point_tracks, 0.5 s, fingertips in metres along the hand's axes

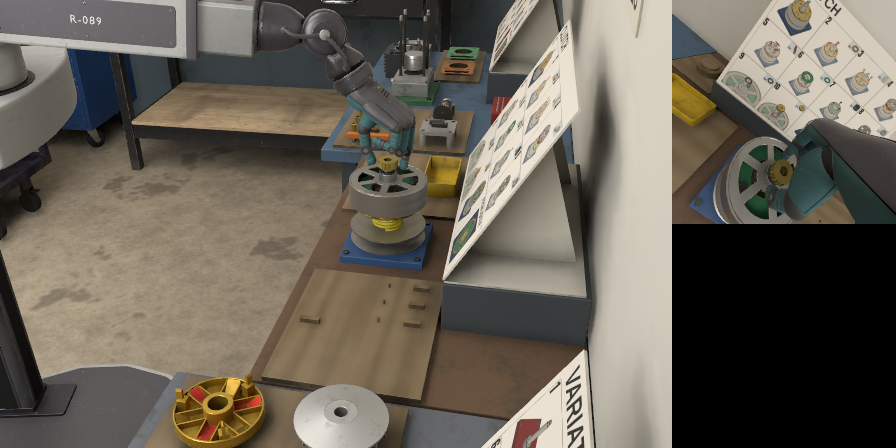R 85 -105 1175, -4 86 51, 96 17 -21, 20, tips 15 21 122, 16 74 123, 6 36 87, -8 32 78, -18 32 71. Base. Camera 660, -4 -87 -50
0: (393.2, 88.9, 1.114)
1: (375.3, 157.0, 1.180)
2: (399.0, 160.7, 1.171)
3 thumb: (0.015, 0.021, 0.122)
4 index: (0.016, 0.074, 0.123)
5 middle: (0.006, 0.036, 0.087)
6 ring: (-0.008, 0.032, 0.078)
7 little: (-0.018, 0.032, 0.071)
base: (0.000, 0.000, 0.000)

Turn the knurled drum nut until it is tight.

0: (389.5, 86.8, 1.121)
1: (379.2, 162.0, 1.161)
2: (393.9, 155.5, 1.188)
4 index: (0.015, 0.074, 0.123)
5 middle: (0.006, 0.036, 0.086)
6 ring: (-0.009, 0.031, 0.078)
